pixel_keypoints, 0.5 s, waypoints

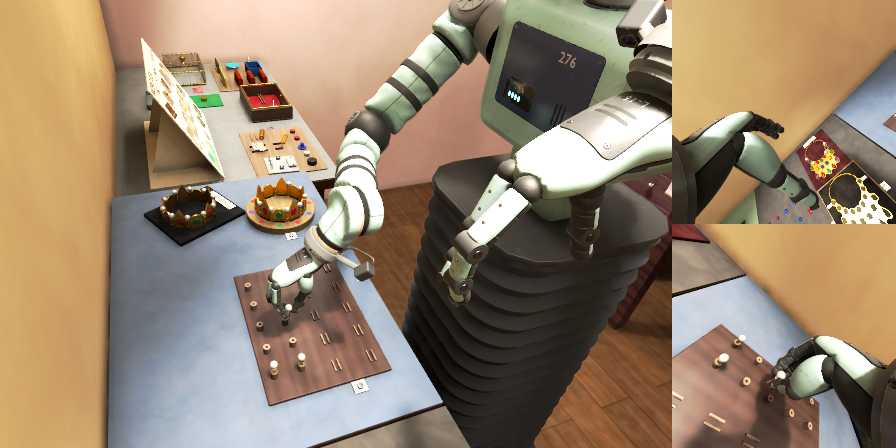R -74 138 757, -6 80 60, -97 9 -22, 2, tips 13 33 104, 20 49 105, 6 46 105. L 117 24 292, -6 79 61, 94 -17 31, 81, tips 13 10 103, 18 -89 104, 3 -90 105. Base. Camera 651, 6 -79 -61

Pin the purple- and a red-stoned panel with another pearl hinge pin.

R434425678438503661428504664t500501500i500499500m500500500 L758273503743531502615577502 B500500500
